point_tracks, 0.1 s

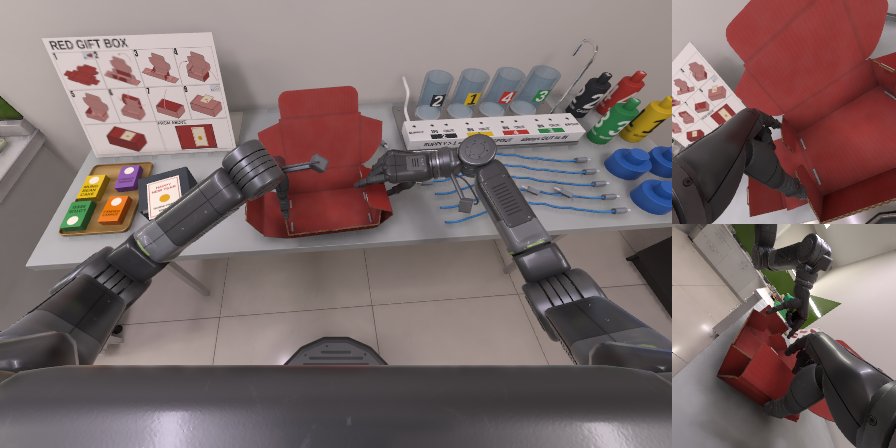R 96 -86 655, -51 25 82, -86 -13 -49, 57, tips 15 -2 124, 15 95 126, 6 44 75, -10 40 66, -21 39 59. L -122 -71 633, 3 52 86, 18 84 -51, 70, tips 15 11 123, 15 -103 124, 6 -44 74, -10 -40 66, -21 -39 59. Base. Head 0 58. Camera 1455, 0 -53 -85
0: (411.2, 166.2, 0.556)
1: (386.6, 190.3, 0.674)
2: (361.7, 184.2, 0.636)
3: (0.015, -0.002, 0.124)
4: (0.015, 0.095, 0.126)
5: (0.006, 0.044, 0.075)
6: (-0.010, 0.040, 0.066)
7: (-0.021, 0.039, 0.059)
10: (270.8, 155.3, 0.531)
11: (284.4, 208.2, 0.610)
12: (281.4, 178.4, 0.656)
13: (0.015, 0.011, 0.123)
14: (0.015, -0.103, 0.124)
15: (0.006, -0.044, 0.074)
16: (-0.010, -0.040, 0.066)
17: (-0.021, -0.039, 0.059)
base: (0.000, 0.000, 0.000)
head: (0.000, 1.013)

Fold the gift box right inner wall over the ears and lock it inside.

0: (411.1, 166.2, 0.556)
1: (386.5, 190.3, 0.673)
2: (361.6, 184.2, 0.636)
6: (-0.010, 0.040, 0.067)
10: (267.4, 155.6, 0.533)
11: (281.2, 208.5, 0.612)
12: (279.0, 178.5, 0.659)
13: (0.015, 0.012, 0.124)
14: (0.015, -0.105, 0.124)
16: (-0.010, -0.040, 0.065)
